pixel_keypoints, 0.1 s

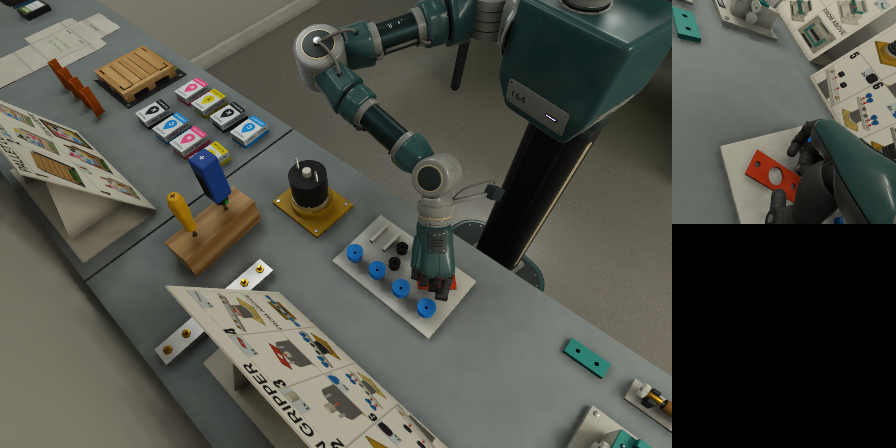R 199 111 815, 7 57 82, -5 82 -57, 27, tips 16 18 107, 16 76 108, 6 44 73, -10 40 64, -21 39 58. Base. Camera 765, -6 -57 -82

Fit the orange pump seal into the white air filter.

R606538508596566509598602505t500499499i500501499m500500502r500500502l500500501 B500500500
